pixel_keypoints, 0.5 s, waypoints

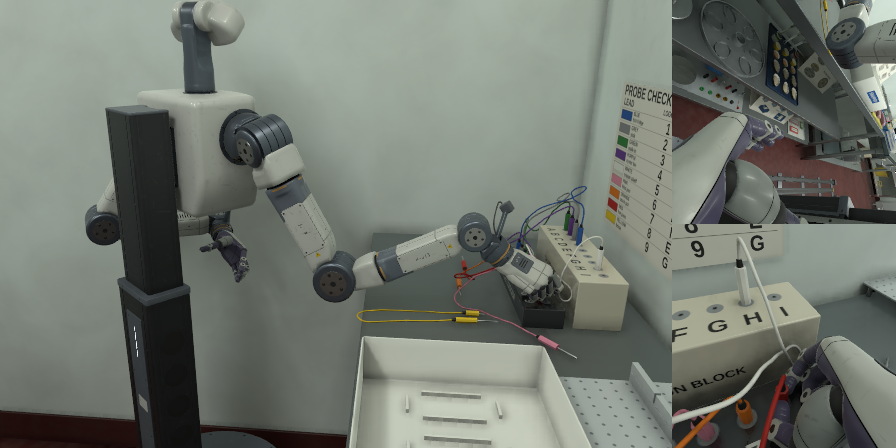R 459 153 1284, 43 65 63, 70 20 -69, 2, tips 18 34 106, 19 57 108, 7 46 63, -10 44 56, -22 42 50. L -304 97 1556, -24 33 -91, -87 -50 5, 96, tips 15 12 123, 21 -106 124, 4 -106 125, -13 -107 122, -28 -104 102. Base. Camera 591, 1 -95 -31

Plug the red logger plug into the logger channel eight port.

R692561505701608503707611507t502522486i504480486m500500500r500500500l500500500 L405528500369536500406568500 B500500500
